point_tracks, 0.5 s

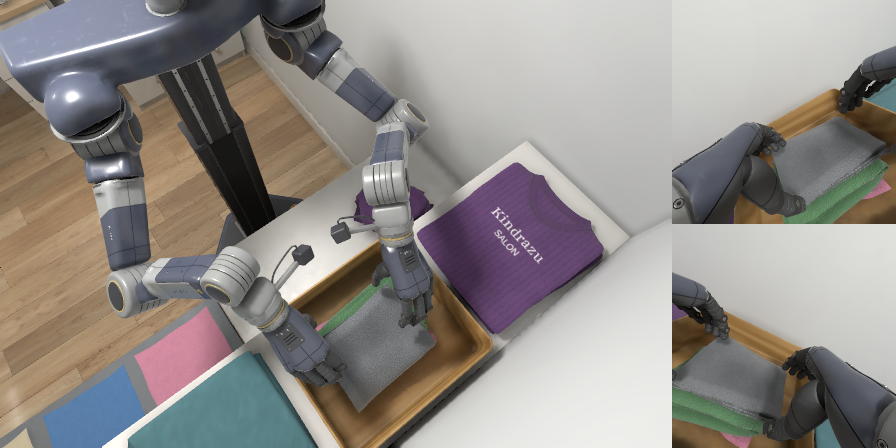R -19 218 734, 30 34 89, 55 70 -45, 77, tips 15 2 124, 21 93 125, 4 93 125, -13 93 122, -27 94 107. L 102 144 765, -13 59 80, -53 -72 45, 77, tips 15 -1 125, 21 -92 126, 4 -93 126, -13 -93 122, -28 -94 107. Base. Camera 1286, 0 -37 -93
0: (299.6, 338.0, 0.627)
1: (310.5, 322.4, 0.756)
2: (339.6, 367.2, 0.712)
3: (0.015, 0.002, 0.124)
4: (0.021, 0.093, 0.125)
5: (0.004, 0.093, 0.125)
6: (-0.013, 0.093, 0.122)
7: (-0.027, 0.094, 0.107)
10: (406.8, 267.5, 0.669)
11: (374.8, 279.7, 0.786)
12: (405.4, 321.2, 0.743)
13: (0.015, -0.001, 0.125)
14: (0.021, -0.092, 0.126)
15: (0.004, -0.093, 0.126)
16: (-0.013, -0.093, 0.122)
17: (-0.028, -0.094, 0.107)
base: (0.000, 0.000, 0.000)

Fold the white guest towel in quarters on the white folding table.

0: (302.0, 323.5, 0.582)
1: (301.8, 318.2, 0.707)
2: (335.2, 353.6, 0.675)
3: (0.015, 0.012, 0.124)
4: (0.021, 0.086, 0.125)
5: (0.004, 0.088, 0.125)
6: (-0.013, 0.086, 0.122)
7: (-0.028, 0.089, 0.109)
10: (410.6, 249.1, 0.623)
11: (386.5, 258.8, 0.747)
12: (410.6, 300.3, 0.708)
13: (0.015, -0.006, 0.125)
14: (0.021, -0.089, 0.126)
15: (0.004, -0.086, 0.126)
16: (-0.013, -0.087, 0.122)
17: (-0.028, -0.089, 0.109)
